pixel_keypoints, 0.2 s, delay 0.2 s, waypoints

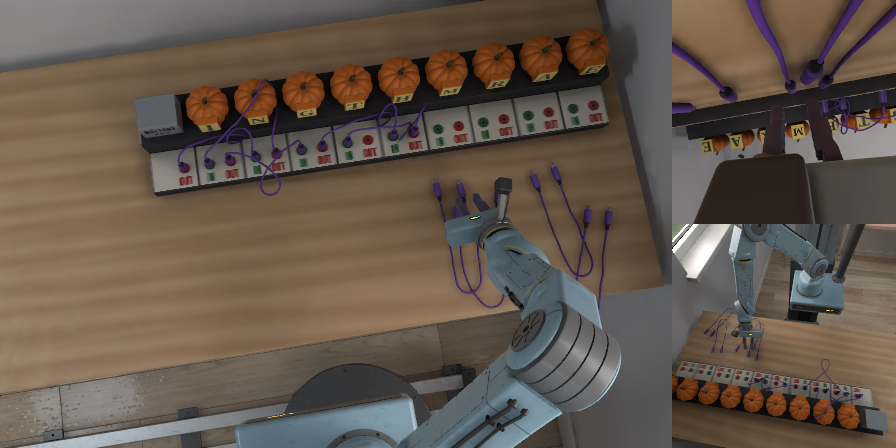R 258 -42 1183, -20 -61 77, -97 25 -5, 23. Base. Camera 1200, 0 -15 -99

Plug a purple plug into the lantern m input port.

R655509521641447519620456519 B500500500
